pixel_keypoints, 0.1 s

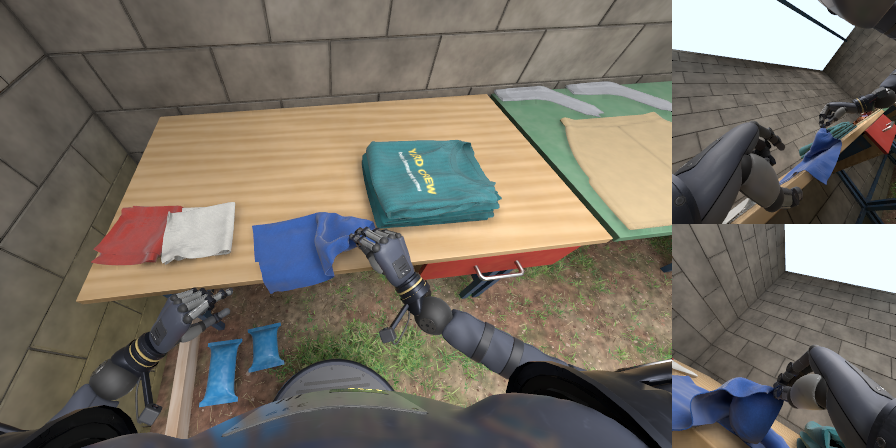R 47 31 576, -60 -43 68, -19 -74 -64, 0, tips 16 42 125, 22 51 125, 6 48 126, -10 43 56, -22 42 51. L -235 168 545, 68 -26 69, -32 74 59, 39, tips 15 -9 124, 15 -84 125, 7 -43 75, -10 -40 66, -22 -40 59. Base. Head -5 55. Camera 1371, 0 -57 -82

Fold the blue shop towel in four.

R560562500520523500519514500t503536482i498483492m497483490r500500500l500500500 L333686522393637510392619512t500500500i500500500m500500500r500500500l500500500 B500500500 E501500
